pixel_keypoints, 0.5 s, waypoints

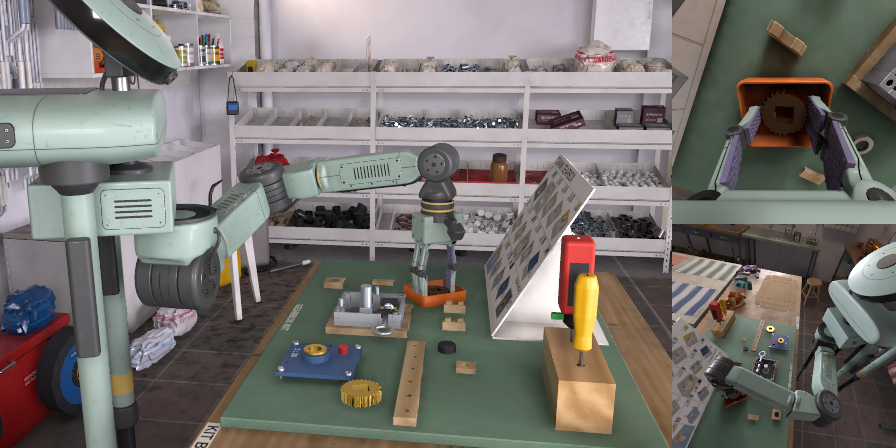R 196 121 1458, 0 97 23, -92 9 -37, 56. Base. Camera 502, -1 -97 -23

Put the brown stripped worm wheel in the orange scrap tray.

R599503500617587502578596498 B500500500
